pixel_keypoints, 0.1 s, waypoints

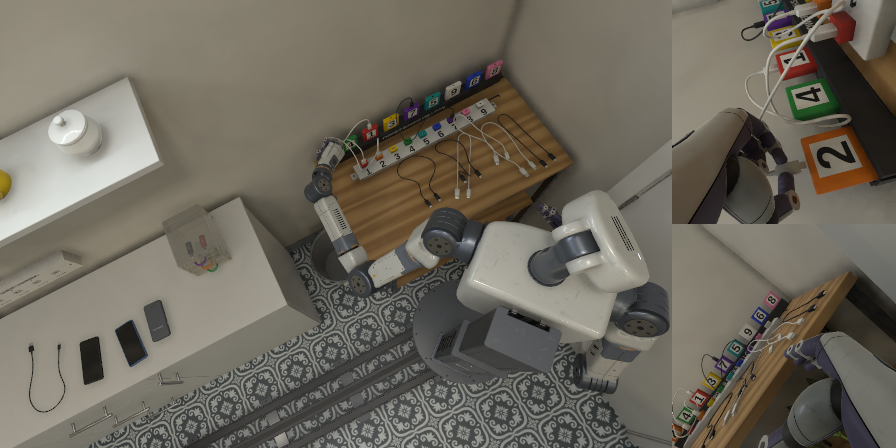R 666 -6 1413, -91 -34 22, 39 -89 23, 96, tips 15 -12 123, 21 106 124, 4 106 125, -13 107 122, -28 104 102. L -36 -277 1495, -37 -61 70, -83 56 5, 2, tips 17 -34 107, 18 -57 109, 7 -45 64, -10 -43 58, -21 -41 53. Base. Camera 2256, -13 -31 -94

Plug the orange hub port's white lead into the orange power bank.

R736514500693519500703473500r500500500 L502406500487382499491379500t501495498i501505498m500501500r500500499l500500499 B500500500
